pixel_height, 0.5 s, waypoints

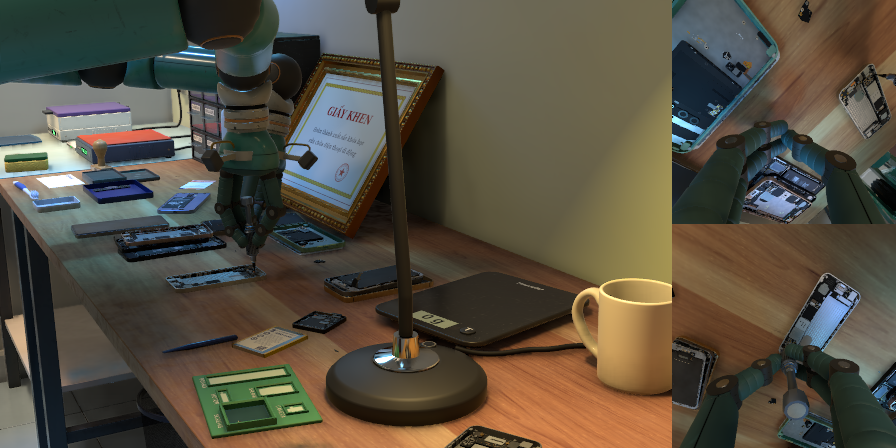R -122 326 1229, 1 100 0, -84 1 54, 3, tips 0 -9 145, 12 9 146, -12 13 146. L -137 353 1381, -20 95 -23, -34 -29 -90, 0, tips 0 6 145, 12 -4 146, -12 -3 146. Base. Camera 391, -1 25 97, 100 2 0

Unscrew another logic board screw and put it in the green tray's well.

R252235065500500500497t500514494i500494498m500483493 L251227038t500498499i500502499m500502500 B500500500
